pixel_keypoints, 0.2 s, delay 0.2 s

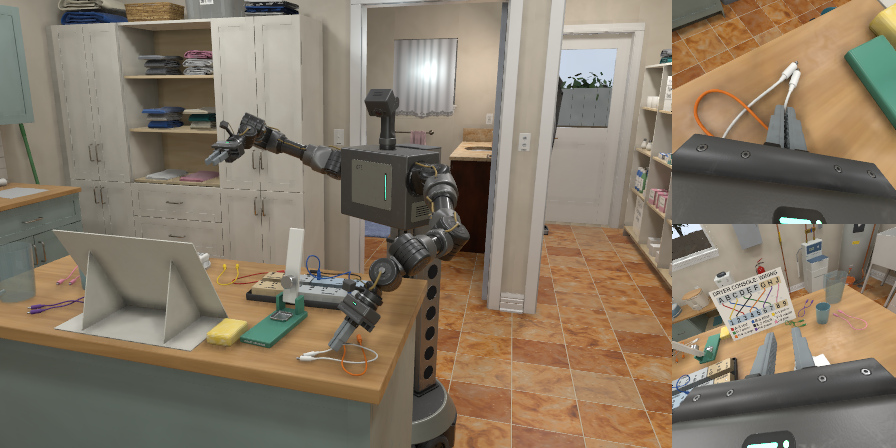R -438 -220 1894, -46 54 -70, -87 -12 48, 22. L -2 291 1298, -60 80 -11, -43 -21 88, 3. Base. Camera 631, 0 -97 -25

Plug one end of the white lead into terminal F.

R396383500 L527576493497635487498636480 B500500500
